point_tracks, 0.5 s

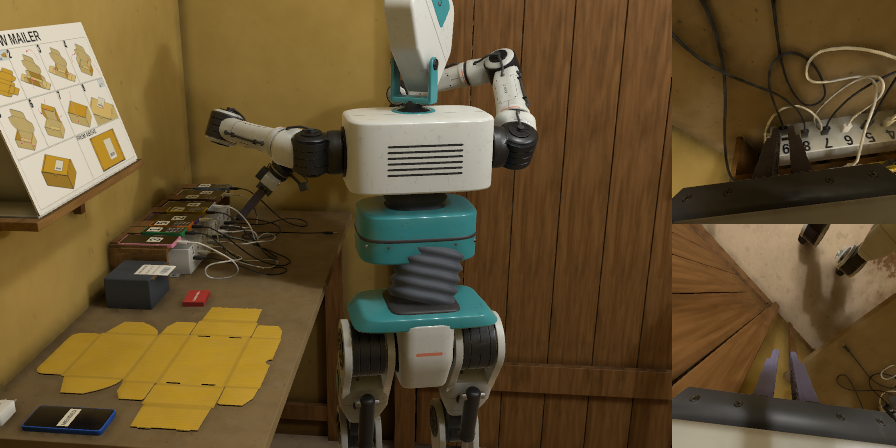R 157 -142 2232, -8 89 45, -85 18 -50, 20. L -279 -28 2234, -64 71 31, -12 30 -94, 15. Base. Camera 703, -2 -95 -31
0: (392.3, 137.6, 2.178)
1: (393.0, 174.4, 2.242)
2: (382.2, 176.3, 2.222)
10: (266.1, 184.7, 2.196)
11: (240.2, 215.3, 2.217)
12: (243.1, 211.9, 2.250)
base: (0.000, 0.000, 0.000)

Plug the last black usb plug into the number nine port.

0: (392.3, 137.6, 2.178)
1: (393.0, 174.3, 2.242)
2: (382.2, 176.3, 2.222)
10: (266.1, 184.8, 2.197)
11: (240.9, 214.7, 2.224)
12: (242.5, 212.8, 2.243)
